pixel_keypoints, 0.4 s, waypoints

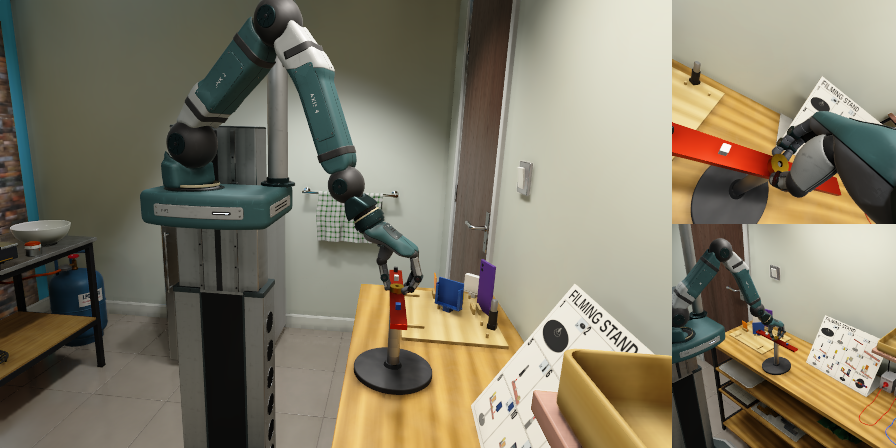R 130 129 871, 1 96 27, 88 12 -45, 19, tips 10 27 123, 25 59 125, 7 63 124. Base. Camera 511, 2 -98 -21

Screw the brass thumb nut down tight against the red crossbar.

R560512492555592496566595502t513530489i496486494m498484494 B500500500
